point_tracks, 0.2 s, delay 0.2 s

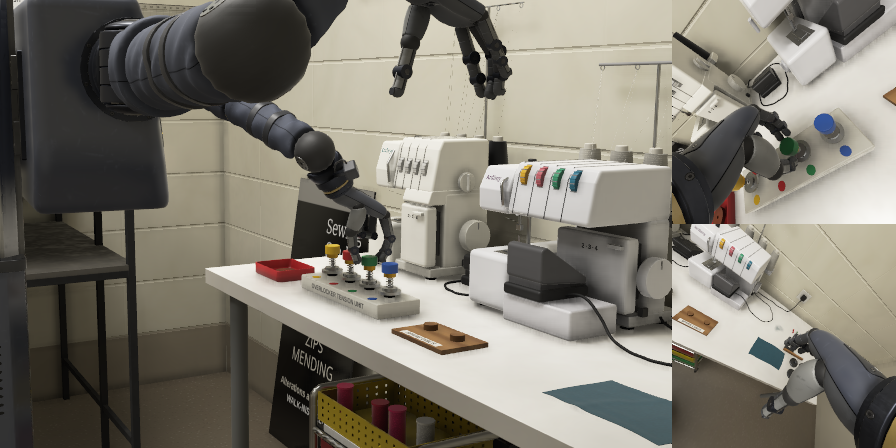R 123 -159 1026, -1 99 15, 91 -6 42, 96, tips 15 -12 123, 21 106 124, 4 106 125, -13 107 122, -28 104 102. L 61 59 1635, 0 99 14, -89 6 -46, 33, tips 15 -22 124, 23 -71 125, 7 -70 125, -10 -40 66, -22 -39 59. Base. Camera 1134, 1 -99 -15
0: (443.9, -20.4, 1.008)
1: (397.5, 85.8, 1.002)
2: (483.3, 86.6, 1.050)
3: (0.015, -0.012, 0.123)
4: (0.021, 0.106, 0.124)
5: (0.004, 0.106, 0.125)
6: (-0.013, 0.107, 0.122)
7: (-0.028, 0.104, 0.102)
10: (368.7, 190.5, 1.618)
11: (355.5, 256.2, 1.623)
12: (380.5, 253.9, 1.647)
13: (0.015, -0.022, 0.124)
14: (0.023, -0.071, 0.125)
15: (0.007, -0.070, 0.125)
16: (-0.010, -0.040, 0.066)
17: (-0.022, -0.039, 0.059)
base: (0.000, 0.000, 0.000)

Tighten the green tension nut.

0: (444.3, -19.9, 1.008)
1: (397.8, 86.3, 1.001)
2: (483.6, 87.1, 1.050)
10: (369.2, 190.7, 1.618)
11: (365.5, 257.9, 1.610)
12: (371.5, 252.9, 1.661)
15: (0.006, -0.070, 0.125)
